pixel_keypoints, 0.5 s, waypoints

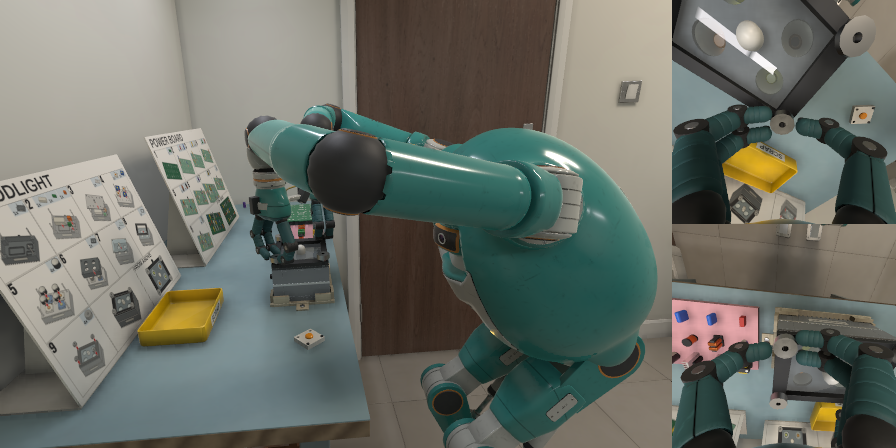R -35 29 880, 3 96 28, 22 27 -94, 23, tips 0 -21 129, 12 19 130, -12 19 130. L -114 71 747, 4 96 29, 61 20 -77, 23, tips 0 20 129, 12 -20 130, -12 -20 130. Base. Camera 365, -3 -96 -28

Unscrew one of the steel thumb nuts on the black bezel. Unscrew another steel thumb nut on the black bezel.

R481441501482516497485523504t500504501i500496501m500496501 L435464501445559505436551498t500496501i500504501m500504501 B500500500
